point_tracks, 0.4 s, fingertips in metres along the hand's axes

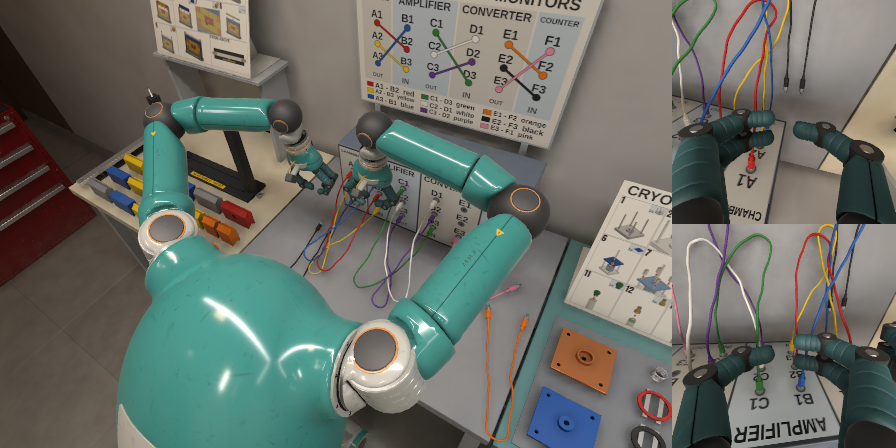R 84 -50 966, 4 55 83, -88 -37 29, 18, tips 0 -18 130, 12 17 131, -12 17 130. L -47 -89 1038, 26 60 75, -88 -18 45, 17, tips 0 18 130, 12 -17 130, -12 -17 130. Base. Camera 868, -10 -67 -74
0: (371.7, 168.7, 0.866)
1: (377.3, 204.8, 0.961)
2: (362.9, 199.2, 0.972)
3 thumb: (0.000, -0.018, 0.130)
4 index: (0.012, 0.017, 0.131)
5 middle: (-0.012, 0.017, 0.130)
10: (301.8, 154.5, 0.947)
11: (310.5, 187.5, 1.046)
12: (323.0, 189.6, 1.030)
13 thumb: (0.000, 0.018, 0.130)
14 index: (0.012, -0.017, 0.130)
15 middle: (-0.012, -0.017, 0.130)
base: (0.000, 0.000, 0.000)

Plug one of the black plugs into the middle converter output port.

0: (361.8, 166.7, 0.874)
1: (367.7, 202.0, 0.970)
2: (353.2, 196.8, 0.980)
3 thumb: (0.000, -0.019, 0.130)
4 index: (0.012, 0.017, 0.130)
10: (298.8, 176.0, 1.011)
11: (307.3, 205.2, 1.110)
12: (319.0, 207.4, 1.093)
13 thumb: (0.000, 0.017, 0.130)
15 middle: (-0.012, -0.018, 0.130)
